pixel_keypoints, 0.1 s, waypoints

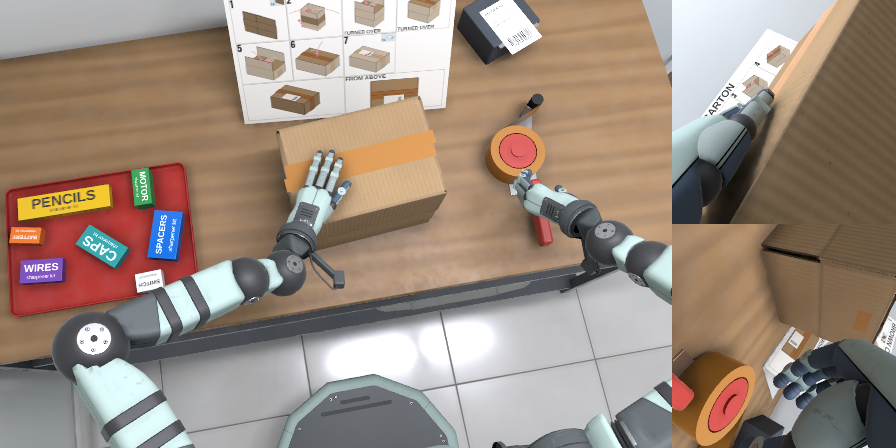R 373 -67 1145, 26 -50 83, -96 -19 18, 45, tips 13 11 104, 17 68 106, 3 68 105, -10 68 102. L -23 -37 1118, 10 -13 99, -28 95 16, 25, tips 47 -87 63, 22 -120 81, 4 -128 86, -15 -122 82. Base. Camera 1222, 1 -26 -97

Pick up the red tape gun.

R713511541725445527685451533t500500500i500500500m500499500r500500500 L477481511483490510491451510t499500500i500500500m499499498r500500500 B500500500
